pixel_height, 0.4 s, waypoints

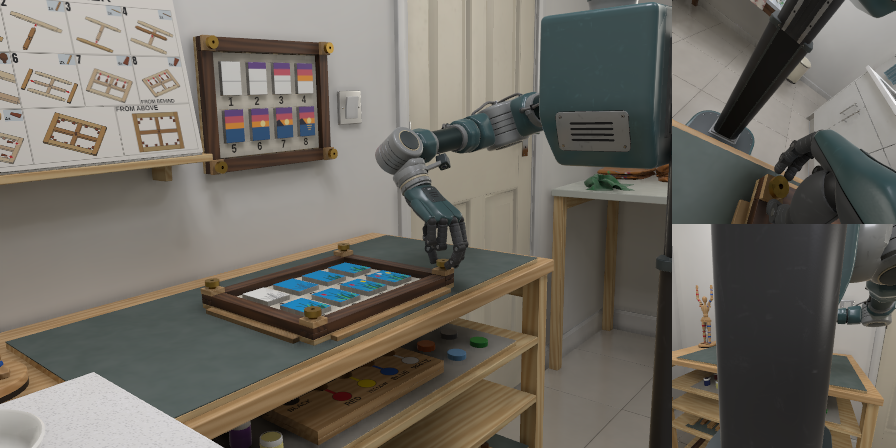R 187 291 1117, -1 100 -1, 59 0 -81, 29, tips 14 24 124, 24 68 125, 6 68 125, -10 41 64, -22 39 58. Base. Camera 357, -1 19 98, 100 4 0

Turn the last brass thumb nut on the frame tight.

R442258067502410500499t500501500i500500500m500500500r500499502l501500501
